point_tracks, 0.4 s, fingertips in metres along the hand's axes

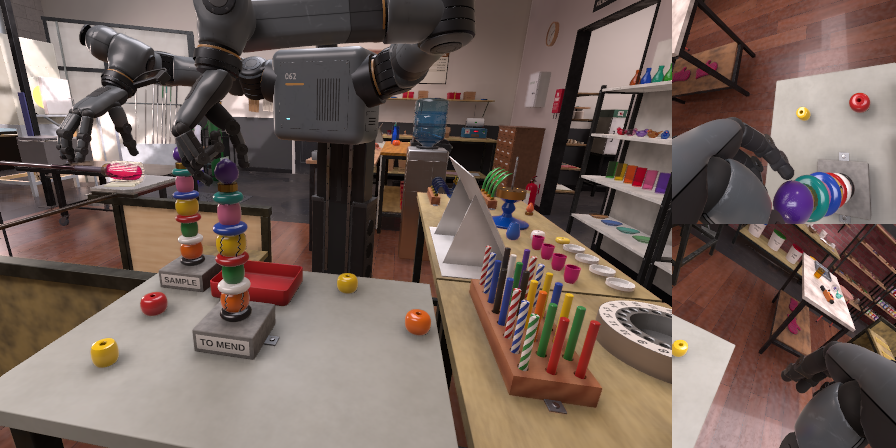R -475 -148 719, -3 95 31, -43 27 -86, 96, tips 17 -13 122, 29 106 123, 6 107 125, -18 107 121. L -175 -87 542, 36 84 42, 80 -51 33, 28, tips 16 -16 124, 26 -77 125, 6 -44 74, -13 -41 66. Camera 401, 3 -95 -31
0: (94.6, 89.4, 0.682)
1: (131.5, 149.2, 0.769)
2: (75.1, 154.1, 0.668)
3 thumb: (0.017, -0.013, 0.122)
4 index: (0.029, 0.106, 0.123)
5 middle: (0.006, 0.107, 0.125)
6 ring: (-0.018, 0.107, 0.121)
10: (181.1, 90.9, 0.492)
11: (236.5, 160.4, 0.550)
12: (208.7, 174.4, 0.535)
13 thumb: (0.016, -0.016, 0.124)
14 index: (0.026, -0.077, 0.125)
15 middle: (0.006, -0.044, 0.074)
16 ring: (-0.013, -0.041, 0.066)

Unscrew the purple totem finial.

0: (94.5, 89.4, 0.681)
1: (131.4, 149.2, 0.768)
2: (74.9, 154.1, 0.668)
10: (194.8, 92.5, 0.536)
11: (233.2, 161.7, 0.536)
12: (210.7, 171.8, 0.556)
13 thumb: (0.016, -0.015, 0.124)
15 middle: (0.006, -0.044, 0.075)
